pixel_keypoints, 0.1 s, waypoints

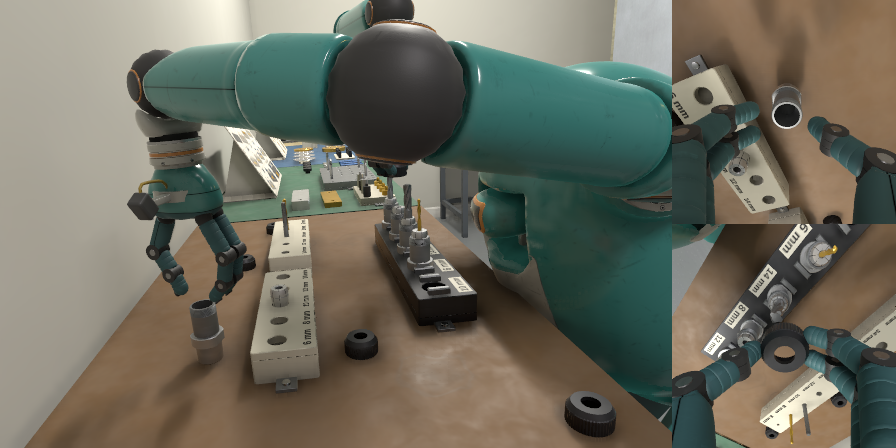R 98 -100 777, 7 96 28, -66 25 -71, 33, tips 0 -26 145, 12 24 146, -12 24 146. L -166 74 566, 9 96 27, -94 -1 34, 41, tips 0 29 146, 12 -29 147, -12 -28 147. Base. Camera 1175, -7 -96 -27

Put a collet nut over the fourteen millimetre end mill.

R565303492572412488563417495t500514496i500489497m500489497 L347446499345588498383592501t500500500i500500500m500501500 B500500500
